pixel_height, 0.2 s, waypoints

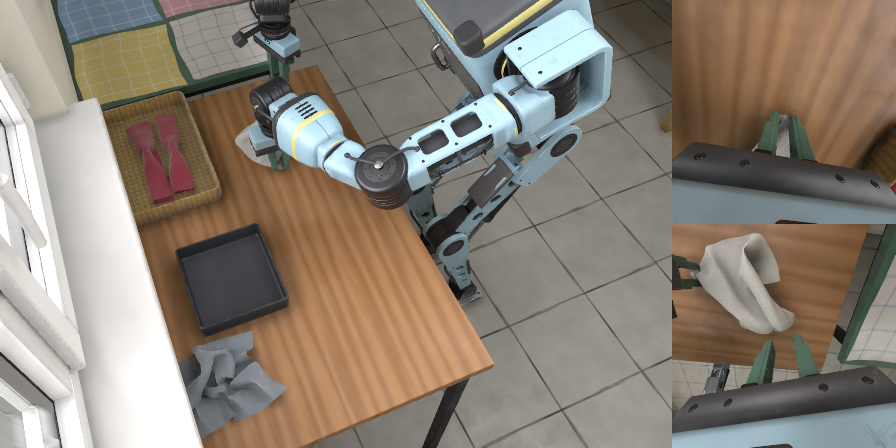R -130 1031 1130, 0 100 0, -67 0 74, 27. L -127 1134 943, 1 100 0, -92 1 -39, 16. Base. Camera 1148, 0 83 56, 100 0 0

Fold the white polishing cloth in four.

R278073117 L279163012500500500494 B500500500
